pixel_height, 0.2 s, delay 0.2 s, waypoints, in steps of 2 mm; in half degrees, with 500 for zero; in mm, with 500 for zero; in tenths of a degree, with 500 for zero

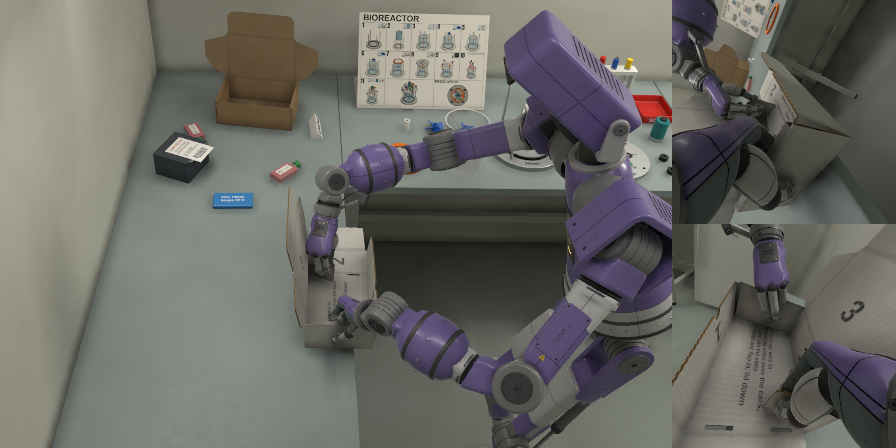R 36 1293 1265, 11 99 0, -36 4 -93, 0, tips 14 39 124, 19 51 125, 7 50 124, -10 44 55. L 55 1294 1063, -51 86 -7, 9 -3 -100, 10, tips 14 -35 123, 23 -61 124, 6 -60 123, -10 -43 53. Base. Camera 2137, 3 67 74, 100 -4 0

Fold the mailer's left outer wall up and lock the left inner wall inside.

R327272414500501496500t506532484i501485493m497486493r500500501 L334339411499500497490t501495499i500498501m500499501r500500503 B500500500
